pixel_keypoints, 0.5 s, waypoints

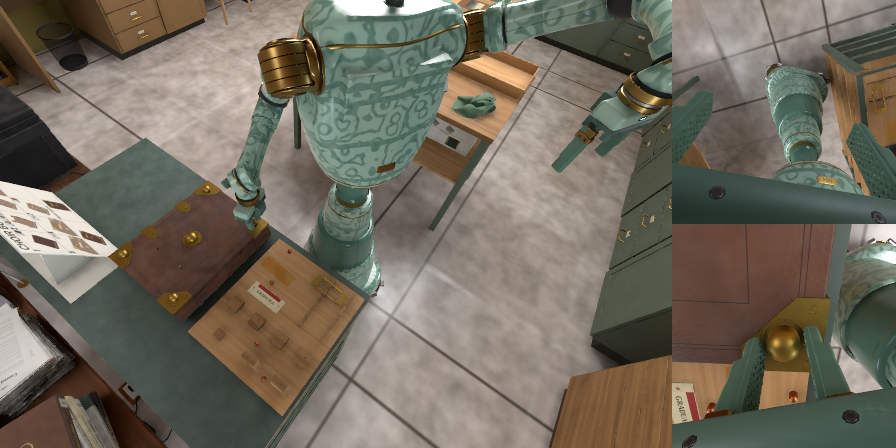R -267 -8 1064, -9 54 84, 34 -77 53, 33. L 467 -128 619, -9 55 83, -91 31 -29, 110. Base. Camera 1008, 8 -54 -84

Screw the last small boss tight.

R412461501423502506412487496 L798317500720411500767386500 B500500500
